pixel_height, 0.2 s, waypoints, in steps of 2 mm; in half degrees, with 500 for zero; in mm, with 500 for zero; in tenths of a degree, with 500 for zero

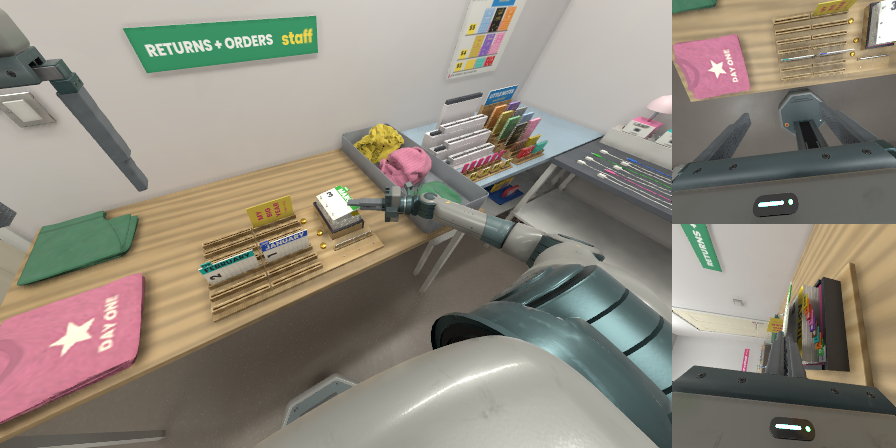R 54 549 580, -97 15 19, 16 99 2, 2. L -326 184 210, 0 100 0, 89 0 46, 128. Base. Camera 1464, 0 75 66, 100 0 0

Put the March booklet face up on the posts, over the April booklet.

R350204455500500500515 L072194640500500500500 B500500500
